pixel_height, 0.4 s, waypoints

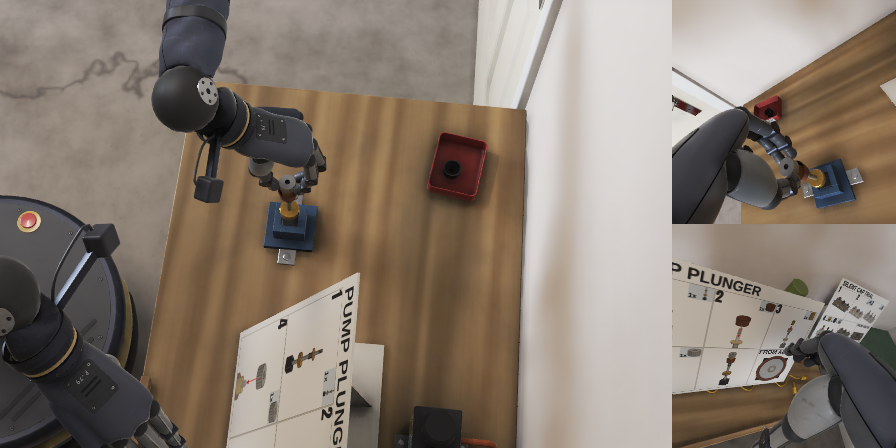R -192 1049 245, 0 100 0, 77 0 -64, 96, tips 15 -12 123, 21 106 124, 4 106 125, -13 107 122, -28 104 102. L -51 1210 583, 0 100 -1, -100 0 -9, 17, tips 15 -31 124, 24 -62 126, 7 -63 126, -10 -40 66, -22 -39 60. Base. Camera 1360, 1 92 40, 100 -1 0

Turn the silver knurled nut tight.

R134415311 L285181149502544500484t501489497i499504498m499506497r500500497l501499497 B500500500
